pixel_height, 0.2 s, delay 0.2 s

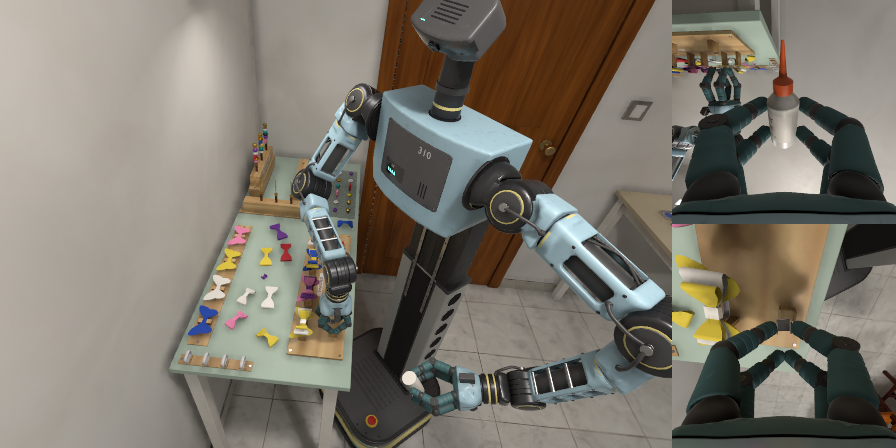R 53 874 594, 0 100 1, 100 0 8, 13, tips 18 -14 131, 19 15 131, -19 7 130, -19 -6 130. L 236 796 389, -94 31 15, -16 0 -99, 27, tips 19 21 131, 19 -23 131, -19 -22 131, -19 21 131. Base. Camera 963, 4 65 76, 100 -7 0

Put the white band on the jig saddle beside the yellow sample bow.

R332332055498517500487t500503499i500495498m500497499r500503499 L416384168500500500485t500495499i500508498m500507499r500494499 B500500500
